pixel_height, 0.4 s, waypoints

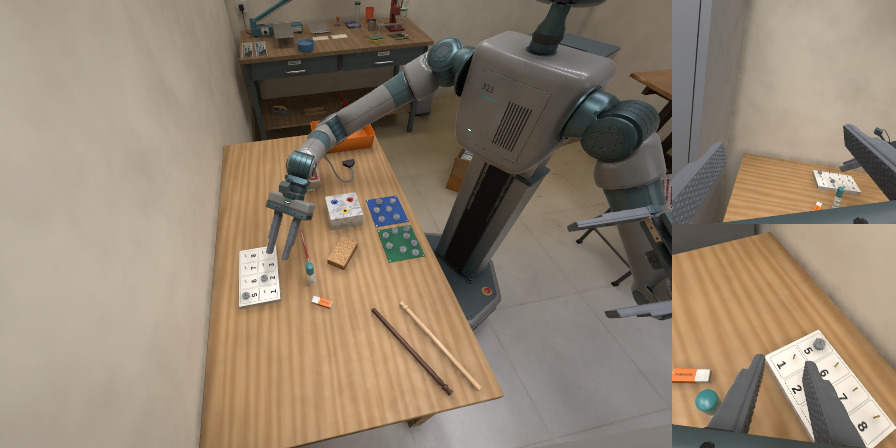R -184 716 506, -30 72 -62, -90 1 44, 42. L 402 412 255, -99 7 -13, -14 -34 93, 128. Base. Camera 864, -2 76 65, 100 2 0

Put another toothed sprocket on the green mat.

R261263093500516501500 L597266452500500500500 B500500500
